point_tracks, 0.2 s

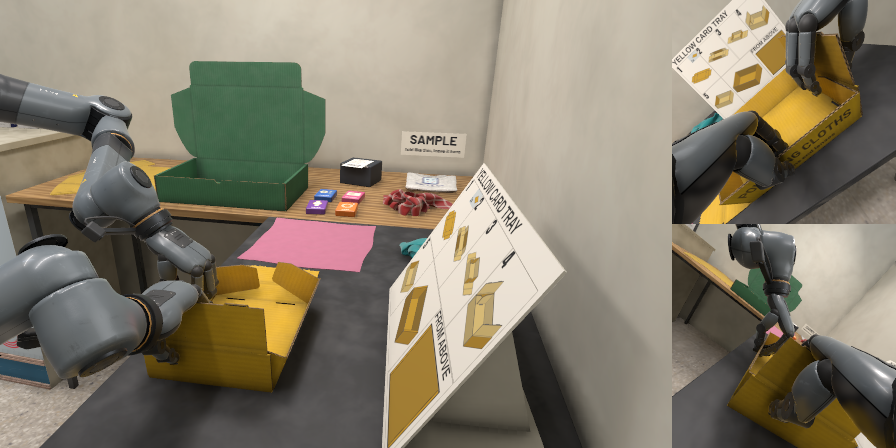R -220 159 641, 7 69 72, 18 -71 68, 26, tips 16 18 123, 25 62 124, 6 60 124, -14 57 121. L -250 140 771, -2 94 35, -98 -10 20, 0, tips 17 -38 123, 24 -52 124, 6 -52 123, -13 -51 121. Base. Camera 444, 1 -93 -35
0: (148.2, 285.0, 0.555)
1: (171.9, 350.7, 0.625)
2: (185.5, 321.6, 0.657)
3: (0.016, 0.018, 0.123)
4: (0.025, 0.062, 0.124)
5: (0.006, 0.060, 0.124)
6: (-0.014, 0.057, 0.121)
10: (181.1, 240.3, 0.729)
11: (182.4, 304.8, 0.773)
12: (193.2, 306.4, 0.769)
13: (0.017, -0.038, 0.123)
14: (0.024, -0.052, 0.124)
15: (0.006, -0.052, 0.123)
16: (-0.013, -0.051, 0.121)
base: (0.000, 0.000, 0.000)

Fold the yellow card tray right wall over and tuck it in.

0: (148.6, 286.1, 0.555)
1: (172.3, 351.5, 0.626)
2: (186.0, 321.9, 0.658)
3: (0.016, 0.018, 0.124)
4: (0.025, 0.063, 0.124)
5: (0.006, 0.061, 0.124)
6: (-0.013, 0.057, 0.121)
10: (183.9, 242.1, 0.728)
11: (183.8, 306.5, 0.772)
12: (194.6, 308.2, 0.768)
13: (0.021, -0.062, 0.113)
14: (0.023, -0.037, 0.116)
15: (0.006, -0.049, 0.122)
16: (-0.013, -0.049, 0.120)
